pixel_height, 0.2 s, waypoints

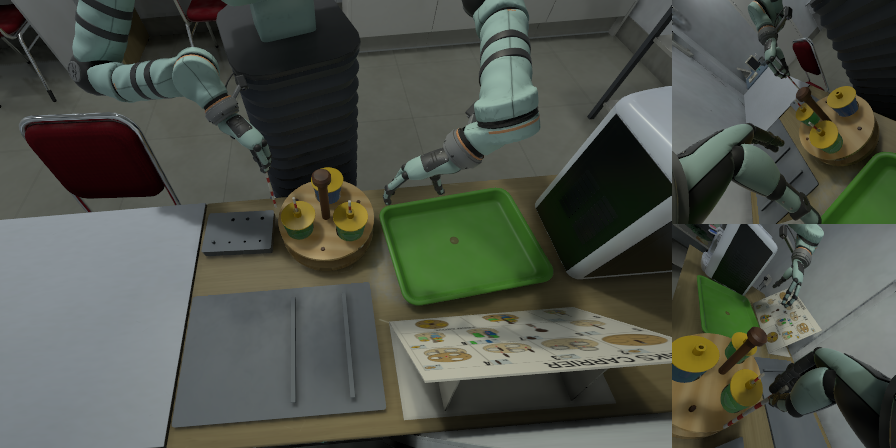R -175 511 468, 10 99 -10, 70 -14 -71, 0, tips 12 33 104, 20 43 105, 5 45 105. L 125 489 367, 0 100 0, 99 0 10, 81, tips 13 10 103, 17 -88 105, 3 -90 106. Base. Camera 756, -4 85 53, 100 4 0

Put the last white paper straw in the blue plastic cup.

R282149266500503500500t500501500i500499501m500500500 L413192267500499500499t500500501i500499500m500499500 B500500500
